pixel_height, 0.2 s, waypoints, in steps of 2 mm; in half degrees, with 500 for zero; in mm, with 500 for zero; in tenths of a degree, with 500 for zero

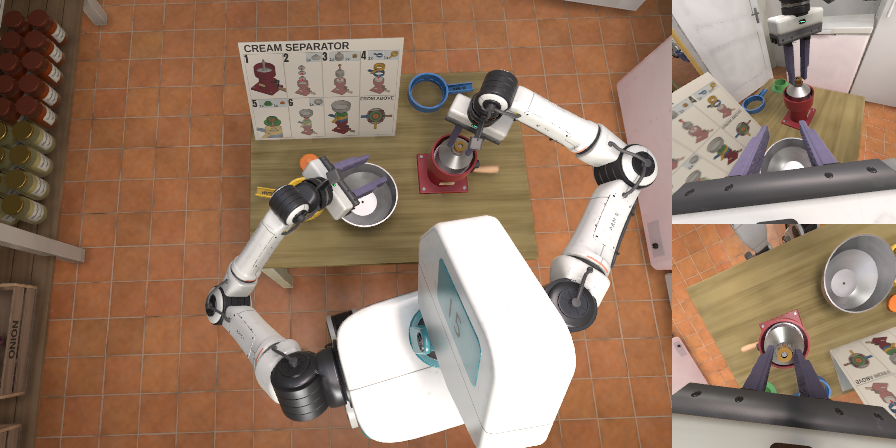R 302 1032 438, 0 100 0, -88 0 47, 37. L 80 992 357, 67 57 47, 57 0 -82, 56. Base. Camera 1979, 0 97 23, 100 0 0

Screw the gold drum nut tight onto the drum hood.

R460144474500470500463 B500500500
